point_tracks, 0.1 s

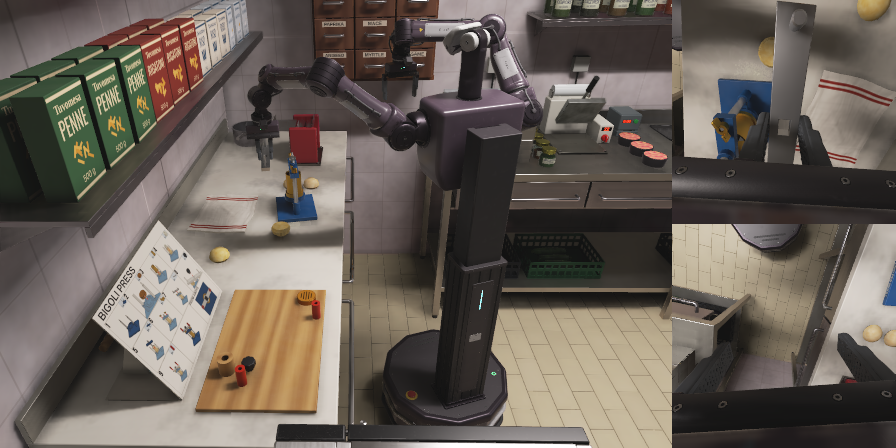R 245 -497 1886, 3 86 51, -96 16 -23, 110. L -249 -240 1732, 2 86 51, -99 8 -9, 29. Base. Camera 973, -2 -86 -51
0: (400.0, 61.7, 1.825)
1: (414.3, 92.0, 1.901)
2: (382.8, 95.6, 1.871)
10: (261.1, 122.2, 1.671)
11: (257.5, 155.5, 1.730)
12: (271.4, 154.5, 1.735)
base: (0.000, 0.000, 0.000)

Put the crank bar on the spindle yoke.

0: (400.1, 61.6, 1.824)
1: (414.4, 92.0, 1.900)
2: (382.9, 95.5, 1.870)
10: (268.5, 112.9, 1.702)
11: (268.8, 145.6, 1.762)
12: (274.4, 145.2, 1.764)
